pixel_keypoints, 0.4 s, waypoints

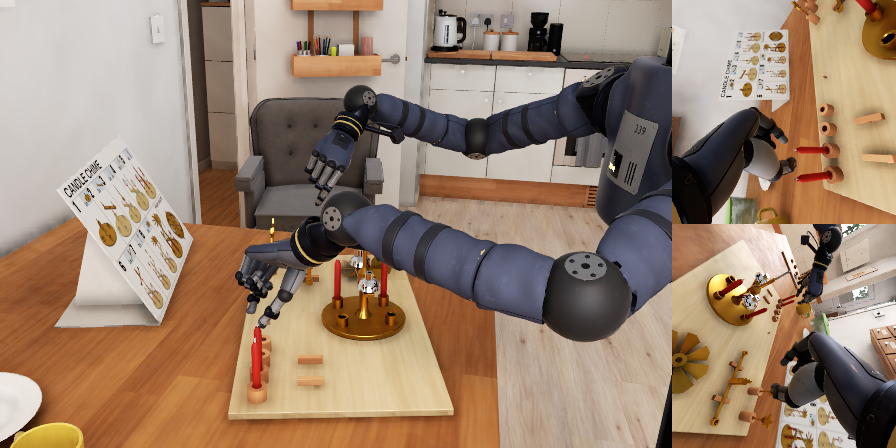R -30 -56 1319, -44 85 29, -10 28 -96, 19, tips 15 23 124, 15 70 126, 6 43 74, -10 40 66, -21 39 60. L -116 132 963, -44 89 12, 54 37 -76, 13, tips 15 -27 125, 15 -66 125, 6 -43 74, -10 -40 66, -21 -39 60. Base. Camera 592, 1 -94 -35

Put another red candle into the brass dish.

R510381500485455502483462498t500500500i500500500m500501500r500500500l500500500 L457553512427663514420651509t500494499i500503500m500500499r500500500l501500499 B500500500
